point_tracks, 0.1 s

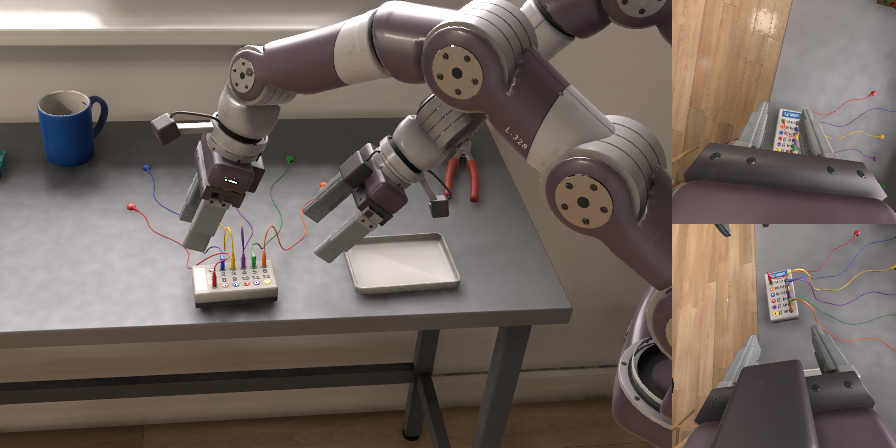R -19 9 1256, -71 63 32, -19 -61 77, 75. L -174 3 1179, -43 76 49, -20 -61 77, 45. Camera 872, 6 -79 -61
0: (386.9, 170.8, 1.217)
1: (327.2, 252.6, 1.220)
2: (314.2, 207.9, 1.293)
10: (229.8, 148.2, 1.120)
11: (191.4, 210.0, 1.204)
12: (195.7, 242.1, 1.154)

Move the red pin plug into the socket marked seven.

done
